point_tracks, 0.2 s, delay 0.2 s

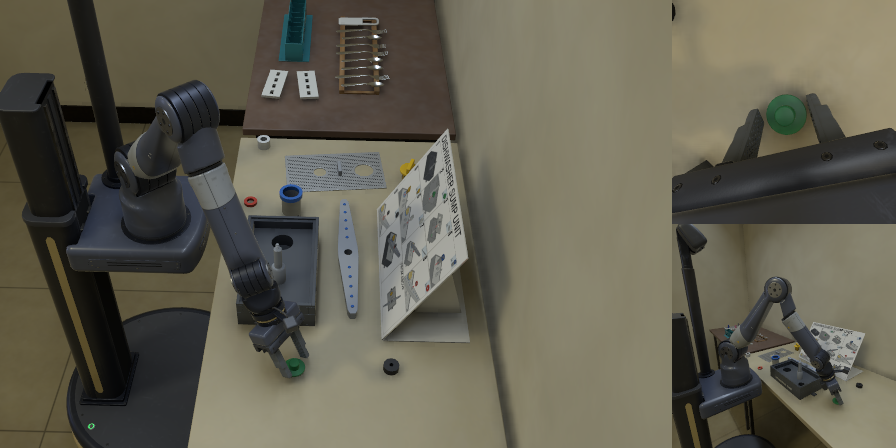R -86 286 1588, 34 82 45, -56 57 -61, 50. Base. Camera 1332, 2 -73 -69
0: (271.3, 316.5, 1.534)
1: (303.3, 349.7, 1.609)
2: (283.2, 372.6, 1.567)
base: (0.000, 0.000, 0.000)

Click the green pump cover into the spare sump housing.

0: (271.8, 317.2, 1.535)
1: (298.2, 356.8, 1.598)
2: (289.5, 366.7, 1.580)
base: (0.000, 0.000, 0.001)
